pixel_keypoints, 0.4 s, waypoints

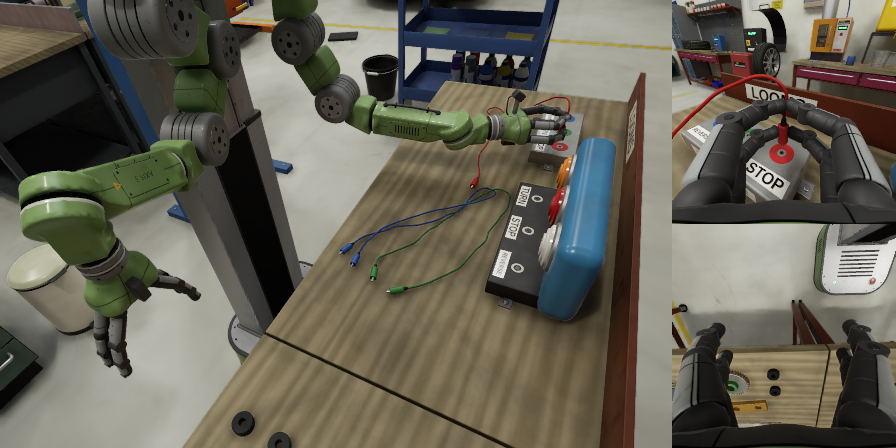R -291 161 641, 11 71 69, 48 -64 59, 126, tips 18 -74 147, 18 74 147, -18 74 147, -18 -74 147. L 541 -242 958, 100 -7 -2, 4 68 -73, 0, tips 19 8 143, 18 -4 142, -18 -12 144, -18 11 144. Base. Camera 1513, -11 -72 -69

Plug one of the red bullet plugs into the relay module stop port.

R283579500282706500350598500 L675355505726353505723347505t500476485i500531478m500538474r500462474
